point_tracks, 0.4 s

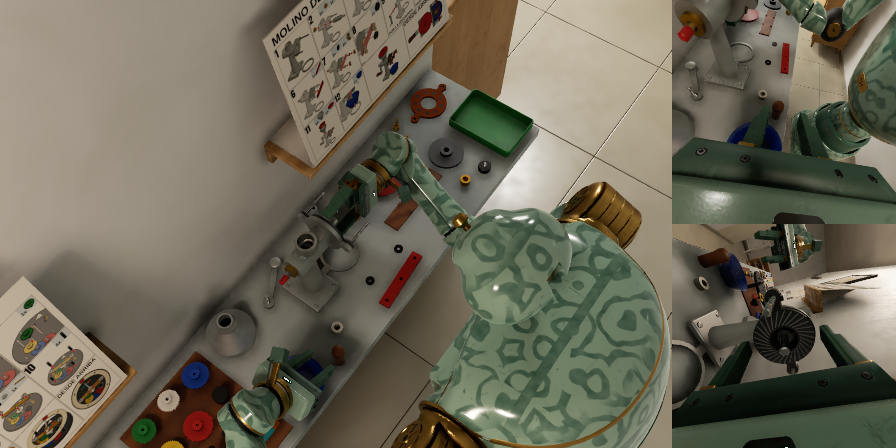R -9 2 1553, -62 71 -34, -7 -48 -87, 95. L -34 254 1437, 53 -28 80, 79 52 -34, 39. Base. Camera 2315, -7 -47 -88
0: (367.3, 181.8, 1.594)
1: (332.4, 237.9, 1.604)
2: (327.9, 209.7, 1.503)
10: (277.3, 392.8, 1.341)
11: (329.0, 372.7, 1.427)
12: (303.7, 353.9, 1.447)
base: (0.000, 0.000, 0.000)

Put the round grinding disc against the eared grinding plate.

0: (380.8, 165.8, 1.608)
1: (346.1, 221.4, 1.618)
2: (342.5, 192.4, 1.517)
10: (277.4, 392.8, 1.341)
11: (329.0, 372.6, 1.427)
12: (303.7, 353.8, 1.447)
